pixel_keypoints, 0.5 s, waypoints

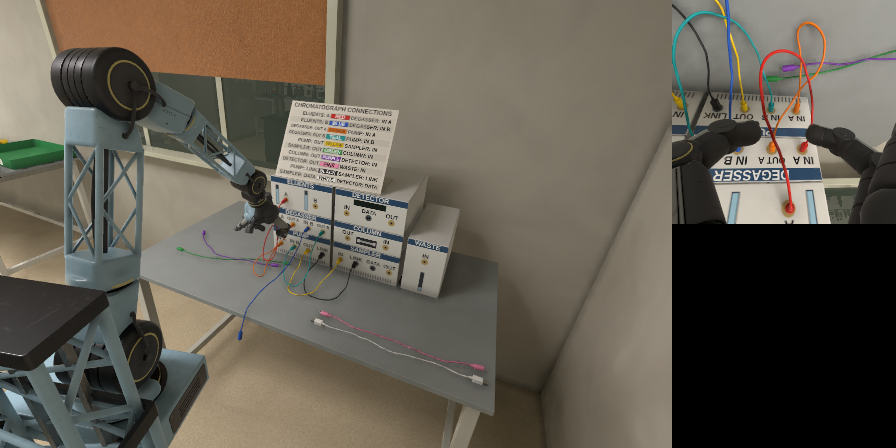R -239 29 1226, 8 58 81, -93 -24 27, 46, tips 0 -36 158, 30 125 157, 0 33 160, -30 125 157. Base. Camera 774, 4 -89 -45

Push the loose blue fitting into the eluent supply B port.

R415484460430523451423517454t500513500i500500500m500487500r500501499 B500500500
